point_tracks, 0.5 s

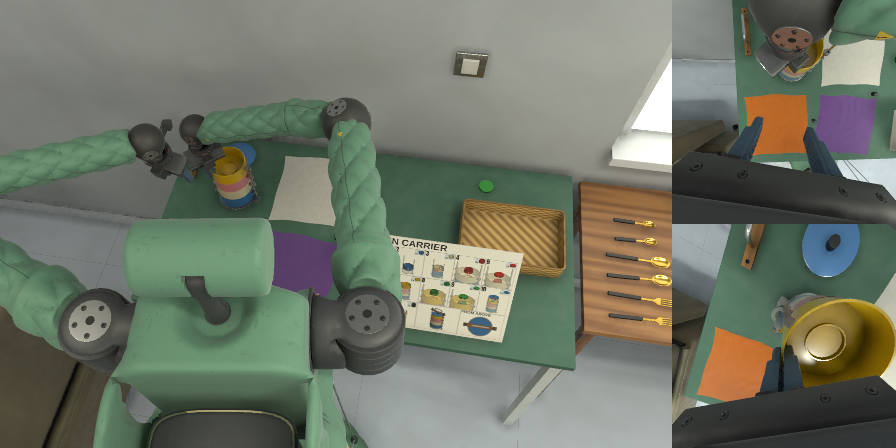R -386 -158 1867, 4 51 86, 86 -45 22, 3. L -428 -136 1644, 14 30 94, 92 32 -24, 56. Base. Camera 1672, -5 -51 -86
0: (201.5, 148.3, 1.764)
1: (207.2, 173.7, 1.864)
2: (213.9, 170.5, 1.870)
10: (160.2, 155.6, 1.531)
11: (190.4, 177.5, 1.635)
12: (166.5, 169.2, 1.653)
base: (0.000, 0.000, 0.000)

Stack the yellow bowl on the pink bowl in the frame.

0: (202.0, 148.3, 1.765)
1: (204.0, 175.3, 1.863)
2: (217.3, 169.1, 1.873)
